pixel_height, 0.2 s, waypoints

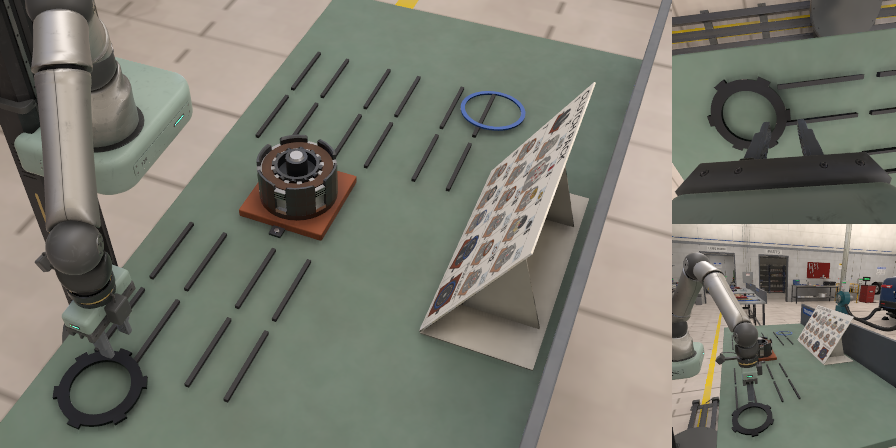R -363 1115 815, 5 100 3, 42 -5 91, 38. Base. Camera 1178, -1 73 69, 100 1 0

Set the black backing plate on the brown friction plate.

R115341055
